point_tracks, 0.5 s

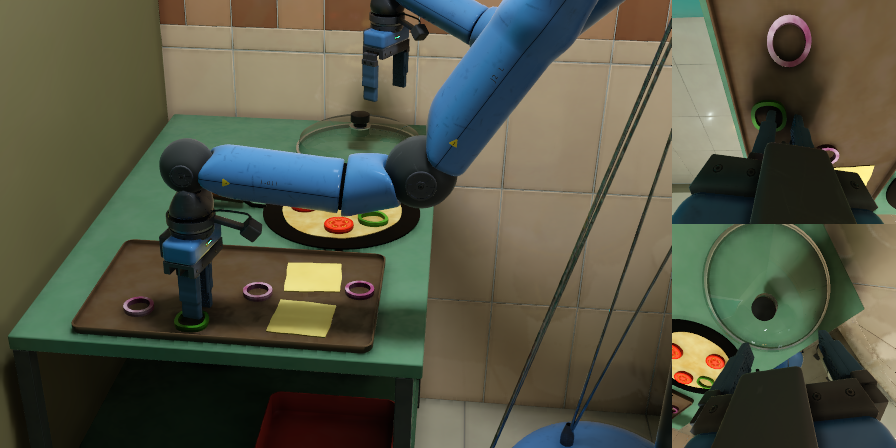R 99 -274 1942, 0 89 46, 59 -37 72, 94. L -205 118 1429, 0 89 46, 32 -44 84, 24. Base. Camera 786, 0 -89 -46
0: (385.8, 27.8, 1.886)
1: (368.2, 94.2, 1.901)
2: (399.7, 78.9, 1.982)
10: (191.1, 231.2, 1.374)
11: (202.9, 295.6, 1.448)
12: (189.8, 310.6, 1.411)
base: (0.000, 0.000, 0.000)

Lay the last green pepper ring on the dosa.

0: (385.8, 27.8, 1.886)
1: (368.2, 94.3, 1.901)
2: (399.7, 79.0, 1.982)
10: (191.3, 236.0, 1.377)
11: (200.5, 302.8, 1.444)
12: (192.4, 312.1, 1.421)
